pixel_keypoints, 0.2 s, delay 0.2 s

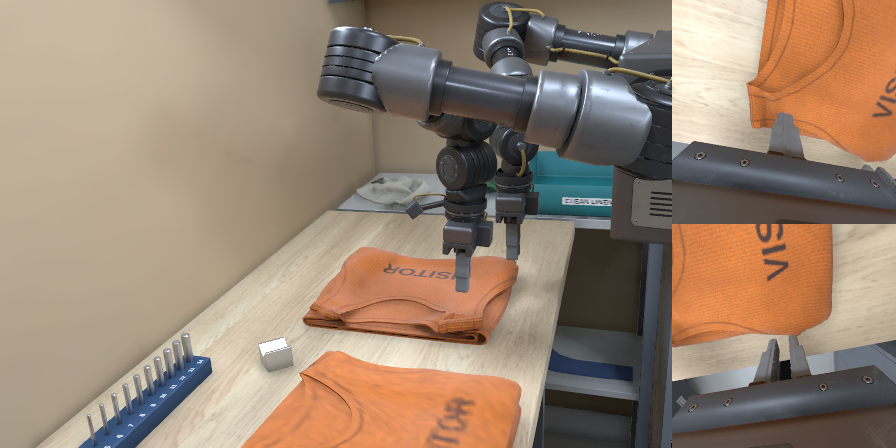R 332 51 1288, 8 95 32, 37 -32 87, 15. L 214 102 1165, 3 94 34, 37 -33 87, 0. Base. Camera 1470, -8 -94 -32

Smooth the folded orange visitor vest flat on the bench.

R675447500673544500676534500 L633495489633591490629600486 B500500500
